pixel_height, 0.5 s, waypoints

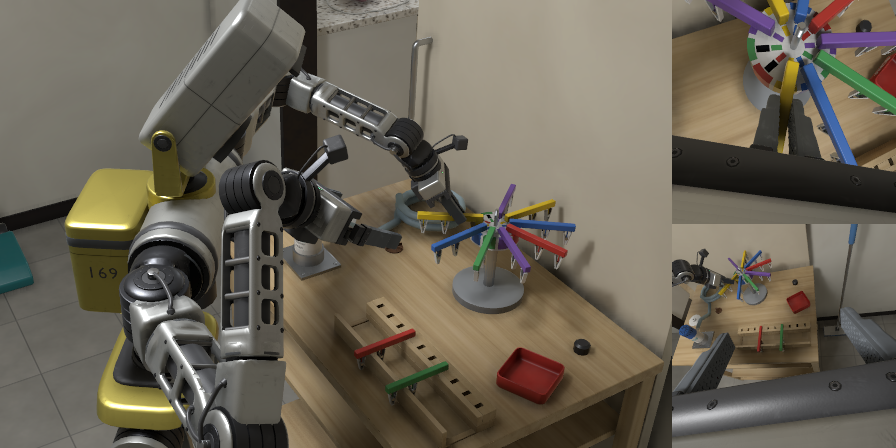R 38 690 1050, 63 55 55, 64 5 -77, 110. L 256 1044 1603, 57 82 -4, -7 0 -100, 11. Base. Camera 1236, 0 55 83, 100 -1 0

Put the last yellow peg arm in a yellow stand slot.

R360217546 L458218183500500500489 B500500500
